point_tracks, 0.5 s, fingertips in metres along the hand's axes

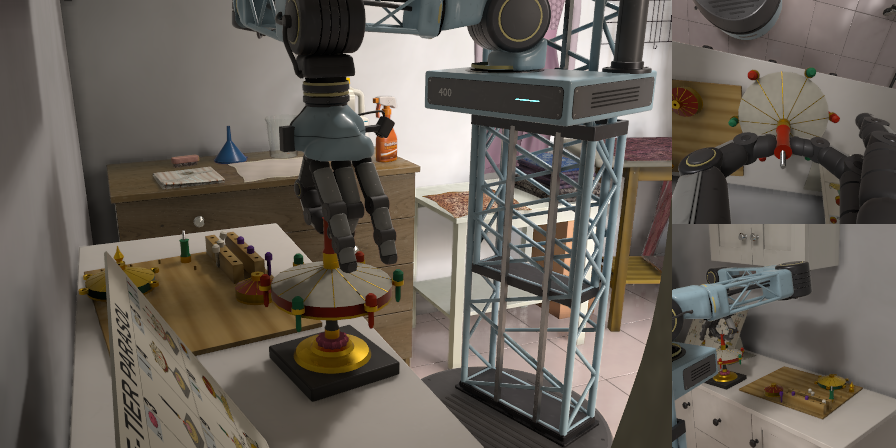R -9 14 893, 2 96 30, 47 25 -85, 11, tips 0 -19 157, 30 101 174, 0 15 159, -30 106 171. Base. Camera 1283, -2 -95 -30
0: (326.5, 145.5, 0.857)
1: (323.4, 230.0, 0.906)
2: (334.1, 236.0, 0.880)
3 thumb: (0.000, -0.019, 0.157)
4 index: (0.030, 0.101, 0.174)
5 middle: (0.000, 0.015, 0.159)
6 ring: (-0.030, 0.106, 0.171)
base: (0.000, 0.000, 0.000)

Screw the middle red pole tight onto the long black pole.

0: (325.2, 145.8, 0.859)
1: (329.9, 231.1, 0.903)
2: (324.4, 235.4, 0.885)
3 thumb: (0.000, -0.013, 0.154)
4 index: (0.030, 0.094, 0.176)
5 middle: (0.000, 0.005, 0.154)
6 ring: (-0.030, 0.096, 0.176)
